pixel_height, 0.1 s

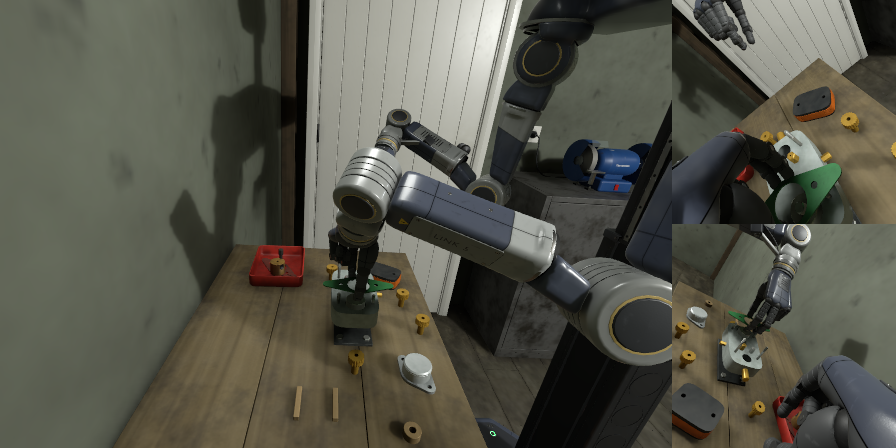R 109 258 780, -15 95 -27, -45 -31 -84, 10, tips 15 29 125, 15 65 125, 6 43 74, -10 40 66, -21 39 59. L 58 315 484, 0 100 0, 0 0 -100, 44, tips 15 -17 124, 24 -76 126, 6 -75 125, -10 -42 59, -22 -41 53. Base. Camera 430, 2 39 92, 100 -6 0

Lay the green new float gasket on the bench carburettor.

R372197172500500500499t500499500i500500500m500500500r500500500l500499499 L357287105500500500485t500493499i499504500m500503499r500501501l500500500 B500500500
